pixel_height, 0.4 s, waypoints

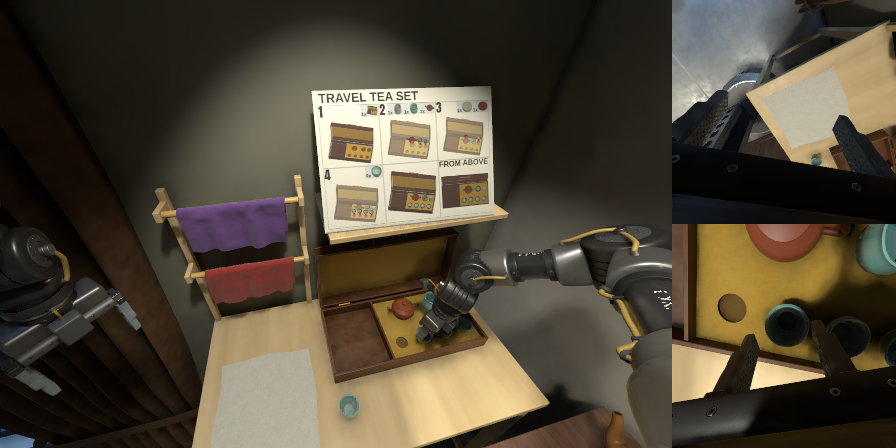R 277 698 430, -11 98 14, 79 0 62, 55. L -406 420 219, 0 100 0, 45 0 89, 110. Base. Head -14 35. Camera 781, 0 58 81, 100 0 0

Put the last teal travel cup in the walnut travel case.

R417336086500491500511 L095350361500500500500 B500500500
